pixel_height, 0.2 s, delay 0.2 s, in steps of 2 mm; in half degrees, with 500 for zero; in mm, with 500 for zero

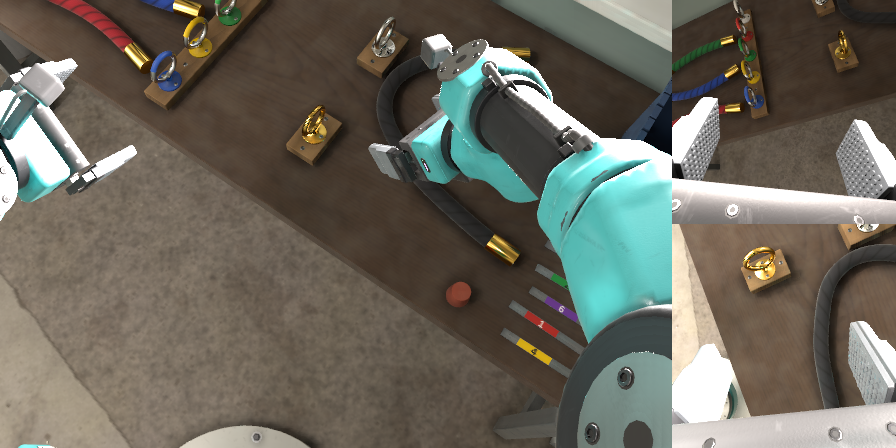R 100 669 358, -42 76 49, 76 1 65, 94. L -255 575 327, 47 55 69, 54 44 -72, 94. Camera 1623, 1 94 34, 100 -1 0

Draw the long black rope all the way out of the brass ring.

done
